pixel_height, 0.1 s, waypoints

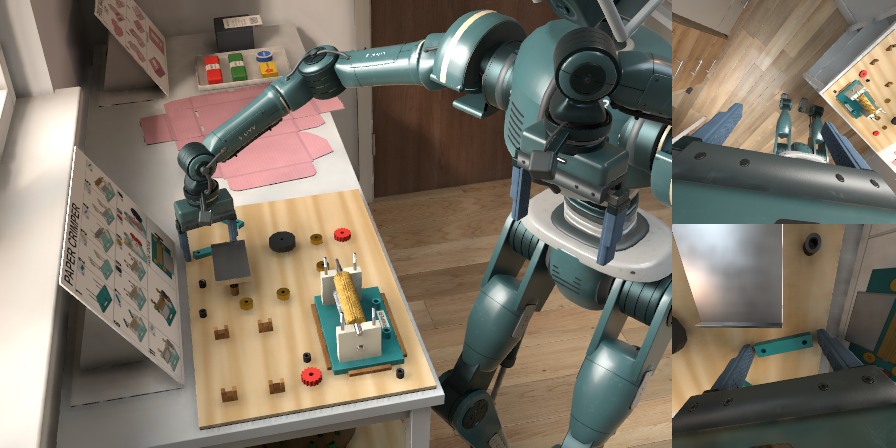R -301 1043 1380, 0 100 0, -91 0 -42, 88. L 239 587 789, 0 100 0, -66 0 75, 110. Base. Camera 1065, -2 58 81, 100 4 0

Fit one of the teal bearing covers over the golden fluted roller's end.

R209247021500500500474 L560229478 B500500500
